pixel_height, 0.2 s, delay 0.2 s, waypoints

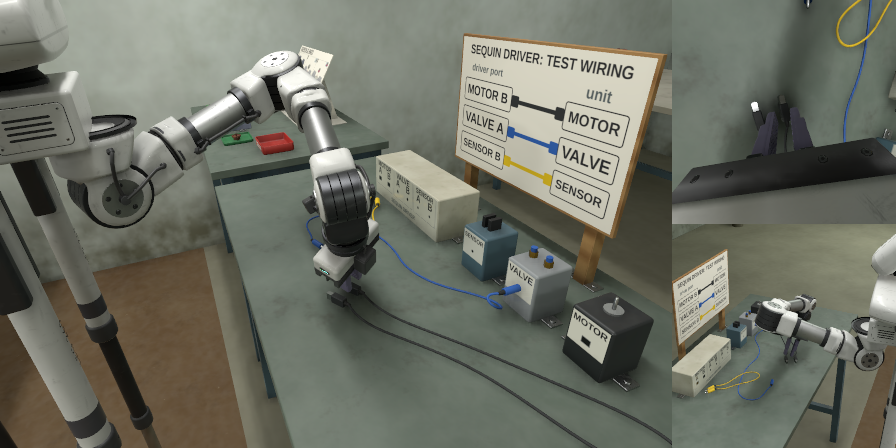R -2 446 621, 3 90 43, 63 -35 70, 19. Base. Camera 484, -3 48 88, 100 6 0

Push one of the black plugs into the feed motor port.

R349283026500500500500 B500500500
